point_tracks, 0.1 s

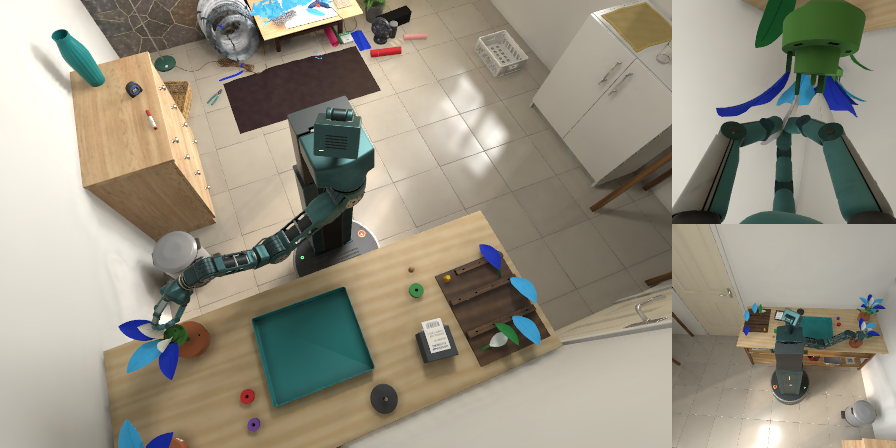R -578 329 1163, -46 87 -17, 75 28 -60, 2, tips 0 -11 151, 7 4 150, -7 4 151. Base. Camera 1478, -1 -40 -92
0: (176.2, 291.0, 1.183)
1: (155.0, 323.0, 1.169)
2: (158.0, 326.0, 1.156)
3: (0.000, -0.011, 0.151)
4: (0.007, 0.004, 0.150)
5: (-0.007, 0.004, 0.151)
base: (0.000, 0.000, 0.000)

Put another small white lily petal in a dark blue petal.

0: (176.5, 291.2, 1.185)
1: (155.5, 323.2, 1.171)
2: (158.2, 326.0, 1.159)
3: (0.000, -0.002, 0.147)
4: (0.006, -0.002, 0.148)
5: (-0.004, -0.003, 0.148)
